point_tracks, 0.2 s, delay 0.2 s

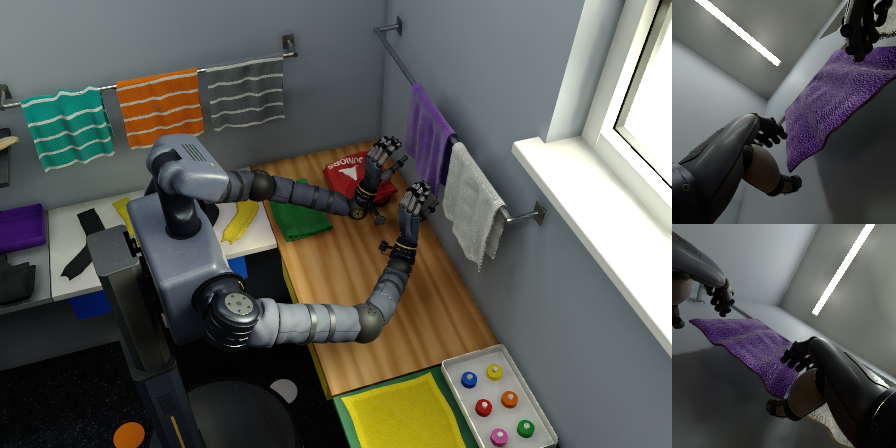R 254 -80 1855, 72 -68 14, -52 -66 -55, 60, tips 15 9 124, 21 84 125, 4 84 126, -13 85 122, -28 86 109. L 188 -211 1980, 78 -62 4, 34 48 80, 61, tips 15 -9 125, 21 -84 125, 4 -84 125, -12 -85 122, -28 -87 110. Base. Camera 2397, -1 -69 -73
0: (396.3, 223.5, 1.839)
1: (433.6, 203.7, 1.877)
2: (420.8, 183.8, 1.833)
3: (0.015, 0.009, 0.124)
4: (0.021, 0.084, 0.125)
5: (0.004, 0.084, 0.126)
6: (-0.013, 0.085, 0.122)
7: (-0.028, 0.086, 0.109)
10: (367.4, 176.6, 1.975)
11: (402.8, 158.8, 2.012)
12: (395.5, 143.2, 1.947)
13: (0.015, -0.009, 0.125)
14: (0.021, -0.084, 0.125)
15: (0.004, -0.084, 0.125)
16: (-0.012, -0.085, 0.122)
17: (-0.028, -0.087, 0.110)
base: (0.000, 0.000, 0.000)

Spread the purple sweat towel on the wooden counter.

0: (403.9, 220.6, 1.839)
1: (440.9, 200.1, 1.876)
2: (427.7, 180.4, 1.832)
7: (-0.028, 0.087, 0.109)
10: (373.9, 173.7, 1.975)
11: (409.3, 155.7, 2.011)
12: (401.9, 140.2, 1.946)
14: (0.021, -0.085, 0.125)
17: (-0.029, -0.086, 0.109)
